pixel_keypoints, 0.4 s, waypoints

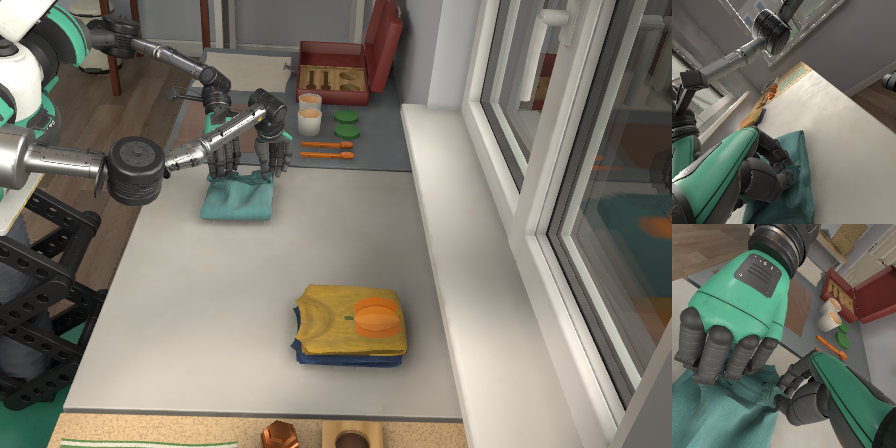R -163 -119 1550, -6 88 46, 4 -46 89, 1, tips 16 41 123, 21 57 126, 4 57 125, -12 51 122, -27 53 109. L -278 -121 1543, 1 95 31, -20 -30 93, 0, tips 16 -43 122, 21 -58 125, 4 -57 125, -13 -53 122, -28 -55 109. Base. Camera 870, 6 -81 -58

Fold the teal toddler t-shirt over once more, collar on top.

R430352506429425508430422504t499500500i500498499m500501500r500506500l500506500 L376346503381420504381422508t499503501i499502499m500499500r500494500l500494500 B500500500
